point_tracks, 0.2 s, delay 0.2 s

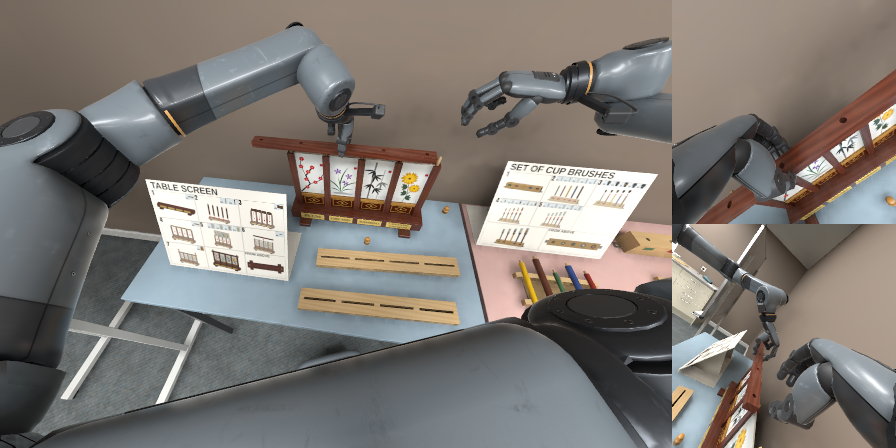R 300 -214 480, -47 38 80, -83 -50 -25, 31, tips 17 23 124, 26 70 124, 6 70 124, -13 40 67. L 18 -198 577, 0 58 82, -15 81 -57, 24, tips 17 -30 123, 26 -70 124, 6 -70 124, -14 -43 56. Base. Head -12 55. Camera 723, 0 -57 -82
0: (542.7, 71.7, 0.384)
1: (482.8, 130.3, 0.486)
2: (466.9, 115.8, 0.474)
3: (0.017, 0.023, 0.124)
4: (0.026, 0.070, 0.124)
5: (0.006, 0.070, 0.124)
6: (-0.013, 0.040, 0.067)
10: (343.7, 98.3, 0.479)
11: (340.9, 151.6, 0.565)
12: (343.1, 141.2, 0.590)
13: (0.017, -0.030, 0.123)
14: (0.026, -0.070, 0.124)
15: (0.006, -0.070, 0.124)
16: (-0.014, -0.043, 0.056)
base: (0.000, 0.000, 0.000)
head: (-0.208, 0.960)

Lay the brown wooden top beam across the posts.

0: (543.1, 71.8, 0.384)
1: (483.0, 130.4, 0.486)
2: (467.1, 115.8, 0.473)
4: (0.026, 0.071, 0.124)
10: (371.2, 78.3, 0.482)
11: (364.4, 132.4, 0.573)
12: (365.2, 125.9, 0.589)
13: (0.021, -0.060, 0.110)
14: (0.025, -0.052, 0.119)
15: (0.006, -0.054, 0.118)
16: (-0.013, -0.043, 0.056)
